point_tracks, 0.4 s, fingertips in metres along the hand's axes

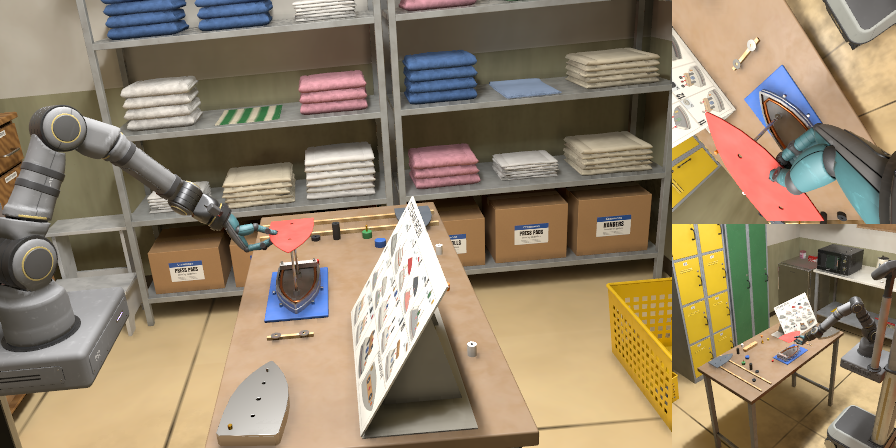R -144 27 1546, 99 -10 10, 6 94 33, 0, tips 13 33 104, 18 42 105, 4 42 105. Base. Camera 728, -9 -93 -36
0: (220.3, 240.0, 1.533)
1: (272.2, 230.6, 1.542)
2: (272.9, 238.7, 1.549)
3 thumb: (0.013, 0.033, 0.104)
4 index: (0.018, 0.042, 0.105)
5 middle: (0.004, 0.042, 0.105)
base: (0.000, 0.000, 0.000)

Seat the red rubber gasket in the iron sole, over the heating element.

0: (221.3, 246.2, 1.538)
1: (273.0, 237.3, 1.548)
2: (273.7, 245.4, 1.555)
3 thumb: (0.016, 0.062, 0.088)
4 index: (0.016, 0.024, 0.094)
5 middle: (0.004, 0.031, 0.099)
